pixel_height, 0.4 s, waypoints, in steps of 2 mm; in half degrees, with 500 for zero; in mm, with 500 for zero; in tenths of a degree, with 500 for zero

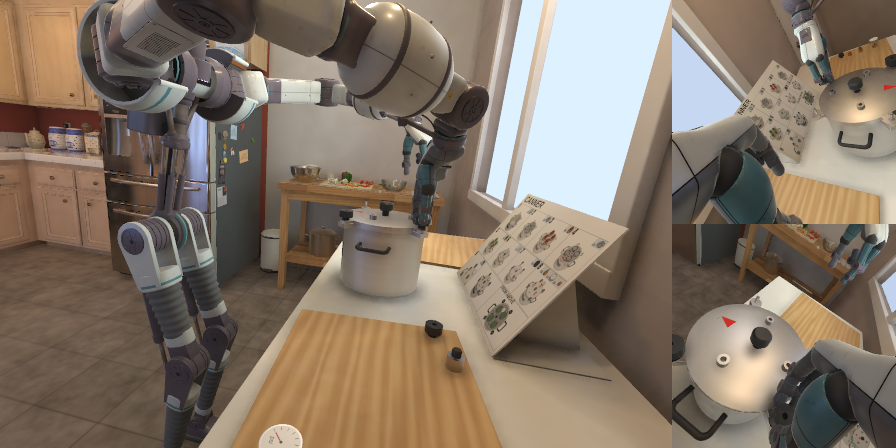R 211 142 722, -6 98 -18, 19 19 96, 23, tips 22 35 153, 34 78 154, 8 79 154. L 275 63 1116, -1 100 0, -45 0 89, 37, tips 21 -19 154, 21 -97 155, 9 -55 93. Base. Camera 1213, 2 24 97, 100 -8 0

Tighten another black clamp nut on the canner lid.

R422216535500572498485t501514497i499493498m500492497 L414170575500500500499t500500500i500500500m500500500 B500500500
